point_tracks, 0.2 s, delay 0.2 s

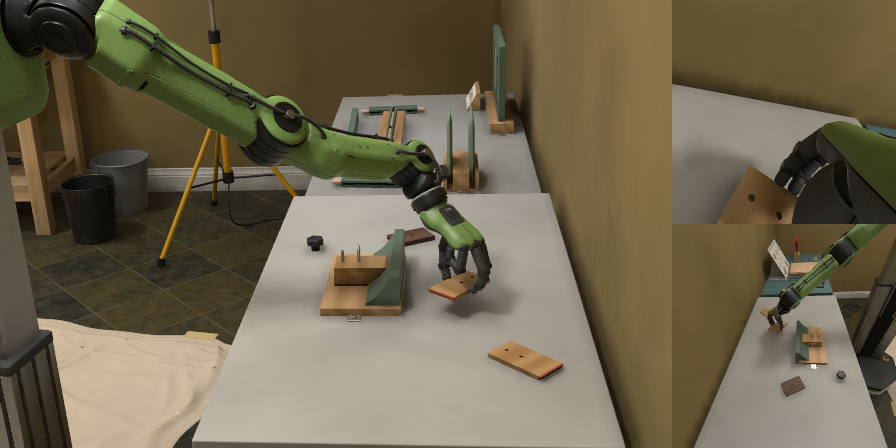R 222 97 1658, 6 93 36, 68 23 -70, 52, tips 15 10 125, 24 77 125, 7 78 125, -10 41 57. Base. Camera 771, -5 -93 -37
0: (461.6, 214.3, 1.615)
1: (446.4, 272.9, 1.683)
2: (478.2, 284.1, 1.633)
3: (0.015, 0.010, 0.125)
4: (0.024, 0.077, 0.125)
5: (0.007, 0.078, 0.125)
6: (-0.010, 0.041, 0.057)
base: (0.000, 0.000, 0.000)

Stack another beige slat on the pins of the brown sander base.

0: (461.8, 191.4, 1.597)
1: (449.4, 252.3, 1.661)
2: (474.9, 261.0, 1.622)
3: (0.015, 0.019, 0.124)
4: (0.024, 0.072, 0.124)
5: (0.006, 0.074, 0.124)
6: (-0.010, 0.042, 0.057)
